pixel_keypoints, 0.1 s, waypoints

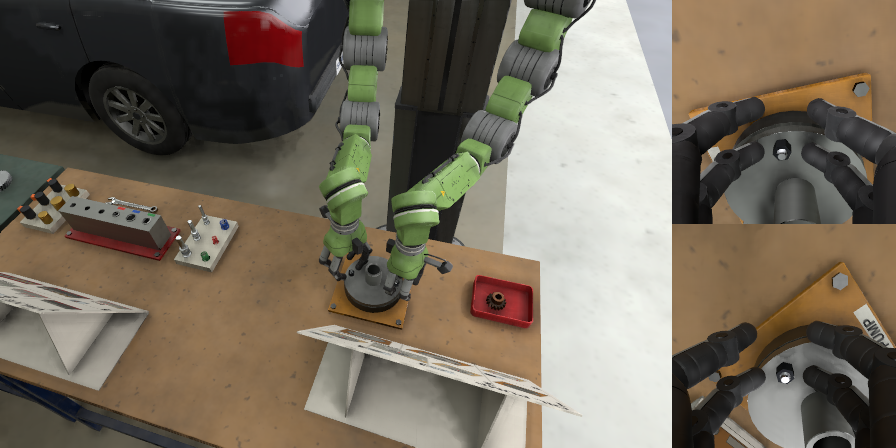R 25 99 1001, 4 65 76, 81 -47 36, 33, tips 19 -26 146, 18 24 147, -18 22 146, -18 -23 146. L 156 138 959, 5 64 76, -51 67 -54, 29, tips 18 23 147, 18 -21 146, -18 -22 146, -18 22 146. Base. Camera 885, -4 -65 -76

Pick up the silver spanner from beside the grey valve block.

R508513500499570499520551502t500497500i500506500m500506500r500495500 L571542501561604497572574504t500505500i500493500m500494500r500506500 B500500500
